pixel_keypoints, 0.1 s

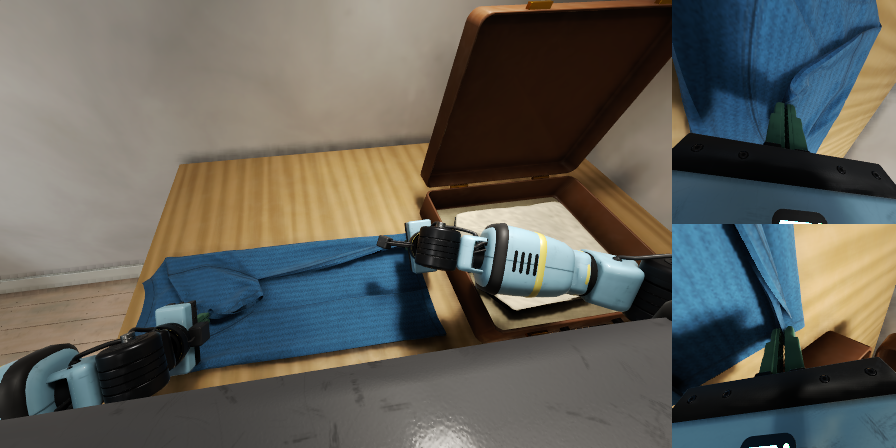R 191 54 667, 5 5 100, -12 -99 6, 4. L -283 203 547, -8 6 99, -11 -99 6, 2. Base. Head -8 52. Camera 1355, 0 -61 -79

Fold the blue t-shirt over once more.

R585534501573539501572521501 L337678505367637503368649504 B500500500
